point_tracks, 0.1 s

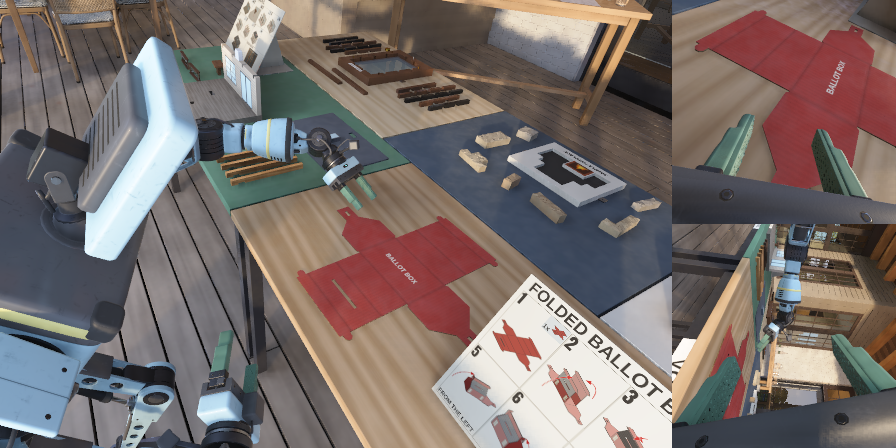R -158 216 706, -5 -64 77, -27 -73 -63, 90. L 81 -67 1209, 62 78 -5, -62 45 -65, 58. Base. Camera 1587, 8 -76 -64
0: (228.3, 428.9, 0.614)
1: (251.5, 372.5, 0.741)
2: (223.9, 336.1, 0.672)
10: (337.3, 165.9, 1.216)
11: (355.9, 204.9, 1.184)
12: (371.9, 193.4, 1.234)
base: (0.000, 0.000, 0.000)

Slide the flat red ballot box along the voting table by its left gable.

0: (226.7, 445.5, 0.604)
1: (241.8, 399.2, 0.735)
2: (224.5, 353.7, 0.680)
10: (342.3, 160.3, 1.191)
11: (347.2, 205.8, 1.197)
12: (366.5, 195.2, 1.239)
